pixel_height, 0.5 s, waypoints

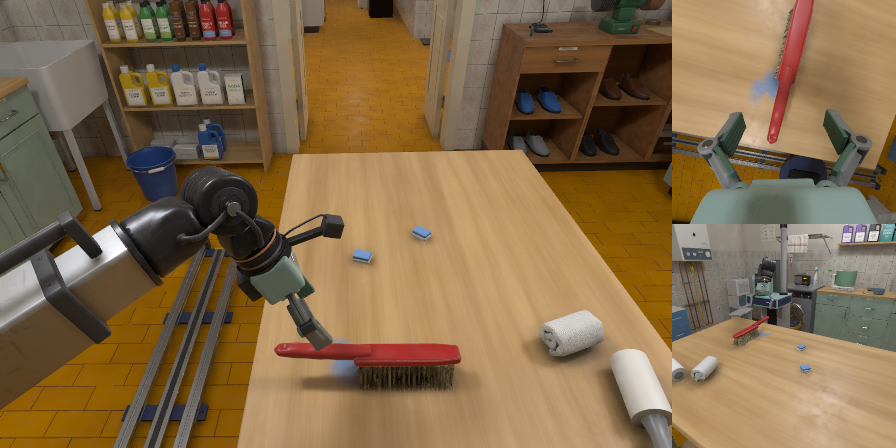R -41 469 414, 43 90 3, 27 -10 -96, 96. Base. Camera 611, -2 59 80, 100 3 0

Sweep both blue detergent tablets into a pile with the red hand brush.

R307329113511532501500
